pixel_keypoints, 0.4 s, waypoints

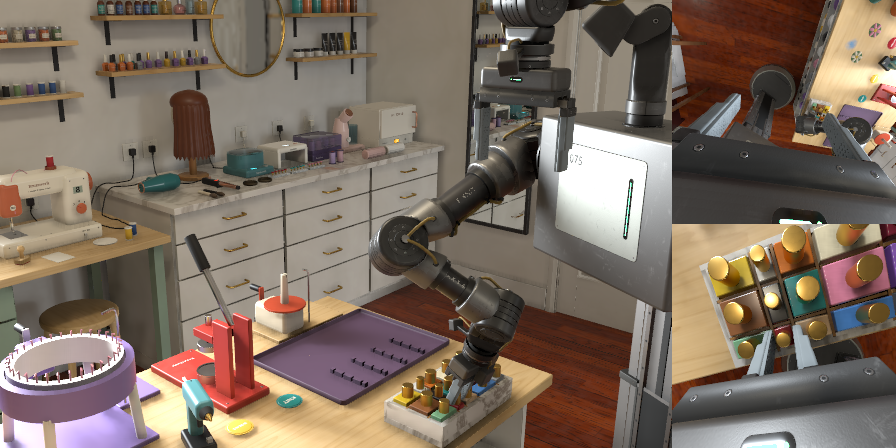R 261 370 1570, -25 81 53, 73 -20 65, 25. L 254 -93 1003, 1 96 28, -74 -18 65, 110. Base. Camera 881, -1 -96 -28

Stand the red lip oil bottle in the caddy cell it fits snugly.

R638661491612726491625716491 L687266500 B500500500
